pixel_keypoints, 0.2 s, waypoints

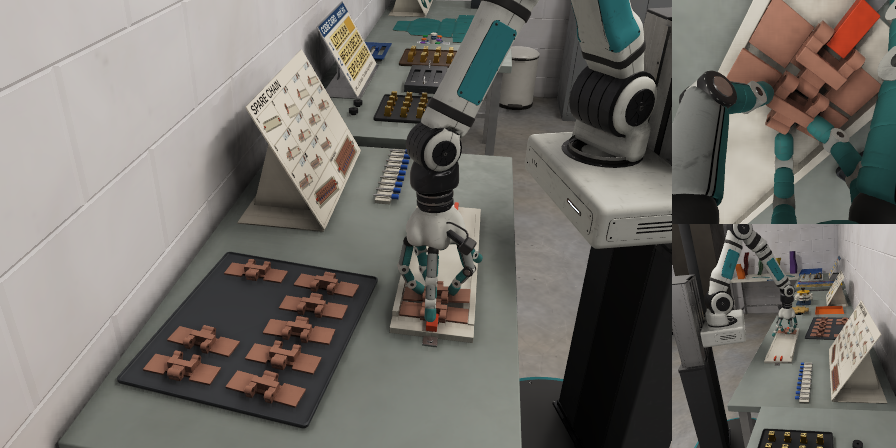R 176 104 1148, 9 90 43, -85 -16 51, 40, tips 0 -27 147, 102 -33 138, 17 24 147, -16 22 146, -103 -33 138. Base. Camera 703, -2 -87 -50

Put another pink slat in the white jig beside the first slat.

R603498500612596505588585497t500504499i500500500m498495498r500500500l496498496
